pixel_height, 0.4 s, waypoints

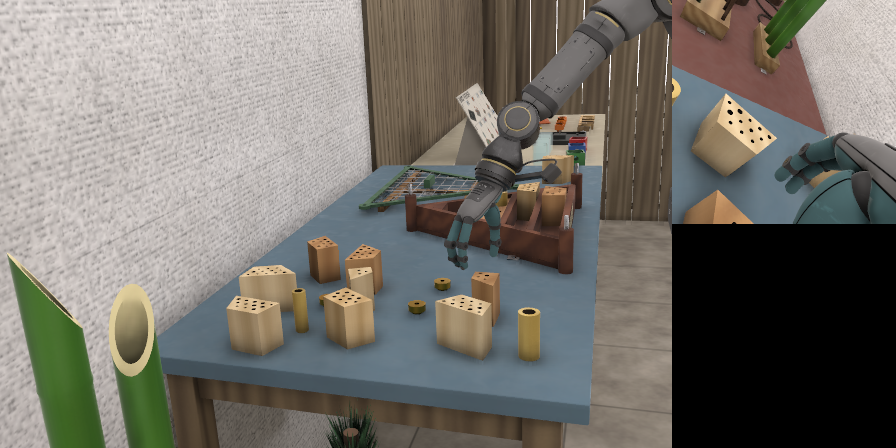R 193 382 1053, 1 100 0, -84 1 -54, 56, tips 13 5 105, 20 74 106, 6 73 105. Base. Camera 491, -2 28 96, 100 8 0

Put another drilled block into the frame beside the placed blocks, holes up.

R466288092500481501501t499500500i500500500m500500500 B500500500
